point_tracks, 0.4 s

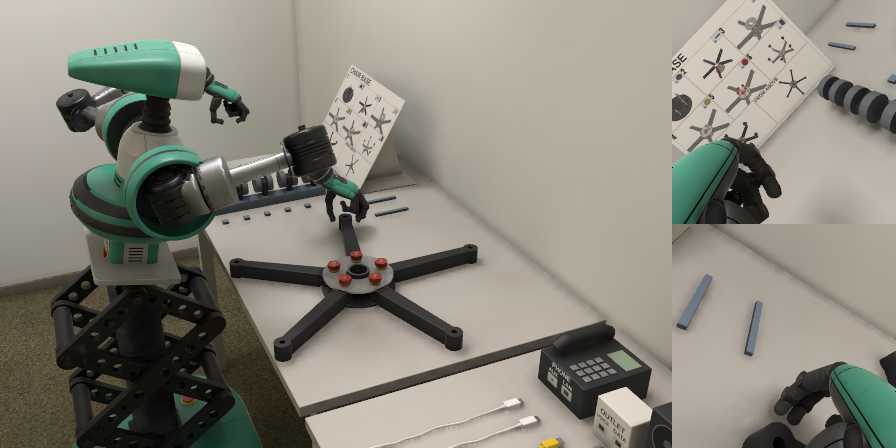R 25 -20 2023, 2 88 47, 100 -5 4, 52, tips 15 13 124, 23 80 125, 7 80 125, -10 40 66, -21 39 60. L -314 -296 2258, 4 88 47, -99 9 -8, 21, tips 17 -22 107, 17 -72 108, 7 -44 75, -9 -40 66, -22 -39 60. Base. Camera 954, -3 -89 -46
0: (343.7, 174.5, 1.966)
1: (331.1, 216.2, 2.021)
2: (358.0, 214.9, 2.024)
3: (0.015, 0.013, 0.124)
4: (0.023, 0.080, 0.125)
5: (0.007, 0.080, 0.125)
6: (-0.010, 0.040, 0.066)
7: (-0.021, 0.039, 0.060)
10: (225.0, 84.6, 2.201)
11: (222.3, 124.1, 2.256)
12: (236.2, 123.0, 2.260)
13: (0.017, -0.022, 0.107)
14: (0.017, -0.072, 0.108)
15: (0.007, -0.044, 0.075)
16: (-0.009, -0.040, 0.066)
17: (-0.022, -0.039, 0.060)
base: (0.000, 0.000, 0.000)

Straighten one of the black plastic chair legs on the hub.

0: (343.8, 178.5, 1.971)
1: (331.2, 220.0, 2.026)
2: (358.1, 218.6, 2.029)
4: (0.023, 0.081, 0.125)
6: (-0.010, 0.040, 0.065)
10: (224.9, 84.6, 2.201)
11: (222.3, 124.1, 2.256)
12: (236.1, 123.0, 2.260)
13: (0.016, -0.022, 0.107)
14: (0.017, -0.071, 0.108)
15: (0.006, -0.044, 0.075)
16: (-0.010, -0.040, 0.065)
17: (-0.021, -0.039, 0.059)
